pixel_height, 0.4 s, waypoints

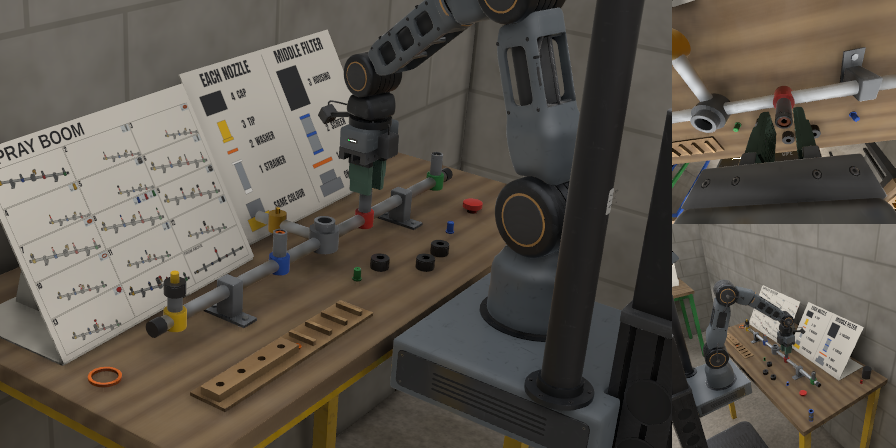R 88 691 1724, 1 100 -1, 59 0 81, 25. Base. Camera 798, 2 41 91, 100 -5 0

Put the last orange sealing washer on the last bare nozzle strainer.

R365173127500498500500 B500500500
